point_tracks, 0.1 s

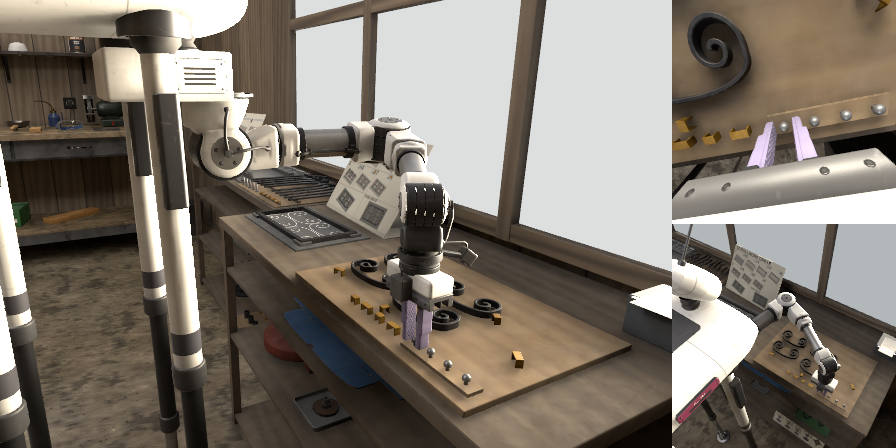R 130 185 795, -1 96 28, 50 24 -83, 24. Base. Camera 434, 1 -96 -28
0: (418.1, 267.3, 0.762)
1: (406.0, 329.8, 0.813)
2: (422.8, 341.4, 0.777)
base: (0.000, 0.000, 0.000)

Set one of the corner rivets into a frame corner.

0: (418.1, 267.2, 0.762)
1: (410.2, 332.6, 0.804)
2: (418.3, 338.2, 0.786)
